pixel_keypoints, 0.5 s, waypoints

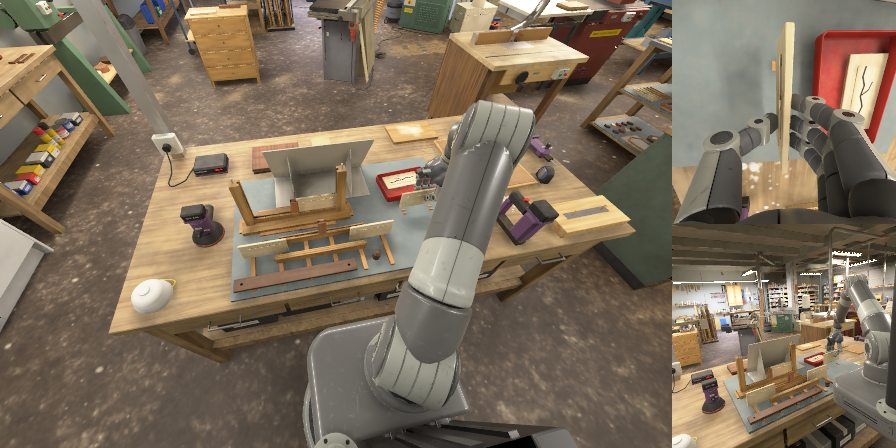R 362 -123 1007, -11 51 85, -18 -85 49, 9, tips 0 -18 175, 30 13 178, 0 14 178, -30 14 178. Base. Head -11 53. Camera 847, 0 -60 -80

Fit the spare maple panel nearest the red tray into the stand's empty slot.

R578380353563423369562418364t500519492i500489496m500491497r500491497 B500500500
